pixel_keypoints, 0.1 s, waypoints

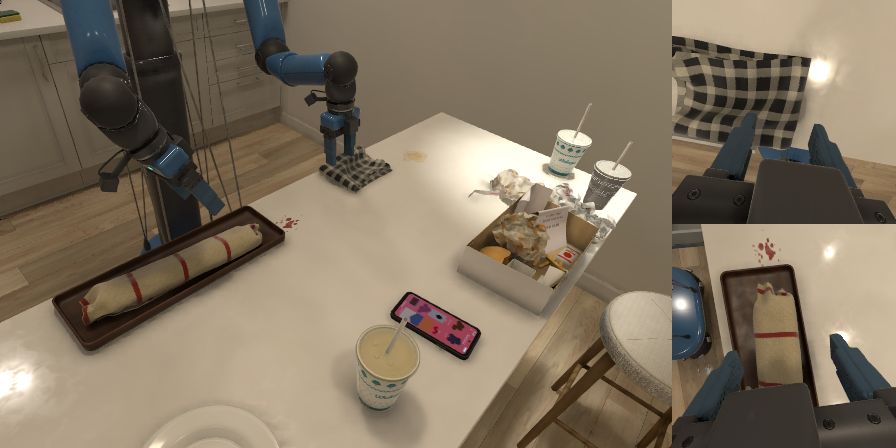R -251 -48 799, 37 58 72, 72 31 -62, 94. L 10 -178 1124, 0 78 63, -69 45 -56, 58. Base. Camera 1560, 9 -77 -63

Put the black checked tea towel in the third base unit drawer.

R322390501348446500381473501 L504345506493416509513399508 B500500500
